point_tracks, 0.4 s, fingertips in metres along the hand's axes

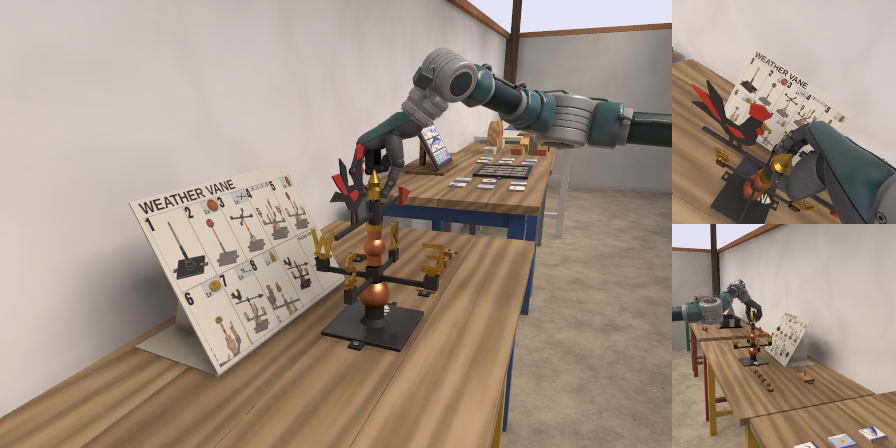R 69 -58 813, -6 99 10, -92 -10 37, 20, tips 15 30 124, 24 66 125, 6 65 125, -10 40 63, -21 39 57. Base. Camera 429, -2 -96 -28
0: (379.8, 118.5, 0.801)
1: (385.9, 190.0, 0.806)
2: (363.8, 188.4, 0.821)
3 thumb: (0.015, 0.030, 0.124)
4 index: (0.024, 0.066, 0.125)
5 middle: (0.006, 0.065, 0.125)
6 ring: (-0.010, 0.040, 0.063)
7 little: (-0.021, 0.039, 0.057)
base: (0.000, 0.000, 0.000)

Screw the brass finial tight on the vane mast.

0: (388.7, 118.1, 0.788)
1: (378.3, 189.8, 0.801)
2: (371.1, 187.0, 0.822)
3 thumb: (0.017, 0.039, 0.121)
4 index: (0.023, 0.059, 0.123)
5 middle: (0.006, 0.060, 0.123)
6 ring: (-0.010, 0.040, 0.059)
7 little: (-0.021, 0.040, 0.053)
